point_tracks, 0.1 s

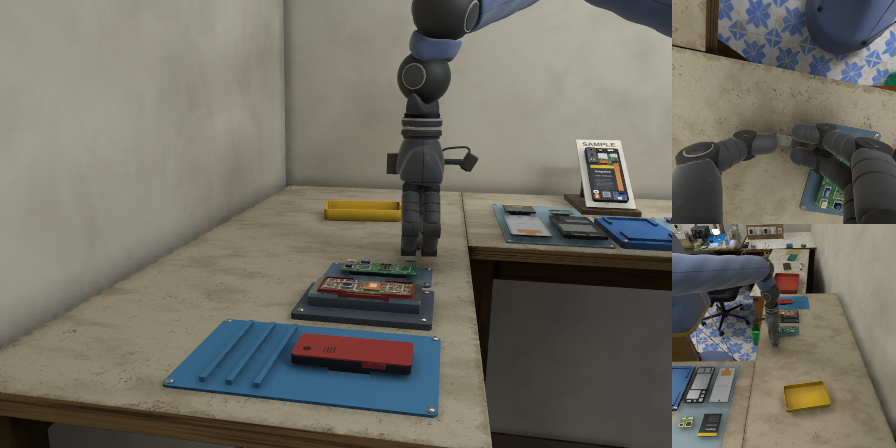R 125 43 867, -1 97 23, -7 22 -97, 13, tips 0 -18 157, 15 17 158, -15 18 159. Camera 251, 1 -97 -23
0: (418.5, 174.2, 0.840)
1: (414.4, 248.0, 0.883)
2: (415.9, 253.8, 0.851)
3: (0.000, -0.018, 0.157)
4: (0.015, 0.017, 0.158)
5: (-0.015, 0.018, 0.159)

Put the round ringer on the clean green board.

0: (416.9, 165.2, 0.828)
1: (411.6, 240.6, 0.870)
2: (415.7, 246.0, 0.840)
3: (0.000, -0.017, 0.158)
4: (0.015, 0.016, 0.159)
5: (-0.015, 0.016, 0.159)
